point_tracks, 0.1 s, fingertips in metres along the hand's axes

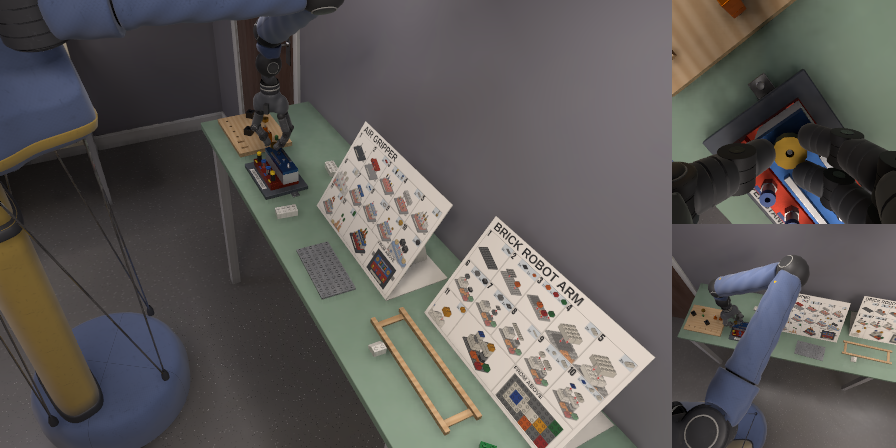R -206 -270 1701, -3 76 64, 97 17 -15, 14, tips 0 -18 176, 15 20 178, -15 18 178. Base. Camera 1004, 4 -76 -65
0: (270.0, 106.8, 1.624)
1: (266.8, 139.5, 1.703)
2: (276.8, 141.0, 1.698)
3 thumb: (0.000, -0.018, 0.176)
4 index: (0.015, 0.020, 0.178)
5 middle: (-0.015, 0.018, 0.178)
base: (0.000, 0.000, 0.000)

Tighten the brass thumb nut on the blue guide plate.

0: (270.0, 106.5, 1.624)
1: (269.6, 138.8, 1.706)
2: (274.3, 140.9, 1.697)
3 thumb: (0.000, -0.005, 0.171)
4 index: (0.015, 0.007, 0.174)
5 middle: (-0.015, 0.007, 0.173)
